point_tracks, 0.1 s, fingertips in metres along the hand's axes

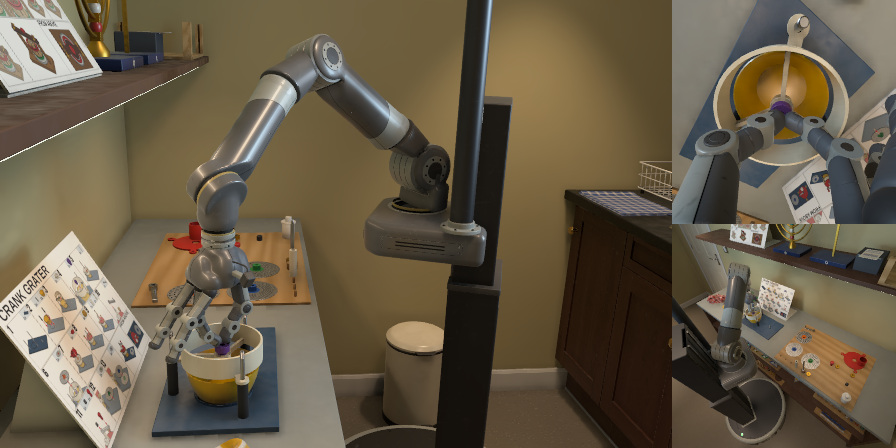R -216 205 1179, -3 96 28, -77 16 -62, 0, tips 0 -10 176, 30 110 168, 0 9 178, -30 114 166. Base. Camera 672, 3 -96 -28
0: (218.1, 272.7, 1.145)
1: (224.2, 331.4, 1.185)
2: (214.7, 334.3, 1.172)
3 thumb: (0.000, -0.010, 0.176)
4 index: (0.030, 0.110, 0.168)
5 middle: (0.000, 0.009, 0.178)
6 ring: (-0.030, 0.114, 0.166)
base: (0.000, 0.000, 0.000)

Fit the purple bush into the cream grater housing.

0: (218.1, 277.8, 1.148)
1: (224.2, 336.2, 1.188)
2: (214.7, 339.1, 1.176)
3 thumb: (0.000, 0.005, 0.169)
4 index: (0.030, 0.111, 0.168)
5 middle: (0.000, -0.013, 0.167)
6 ring: (-0.030, 0.114, 0.165)
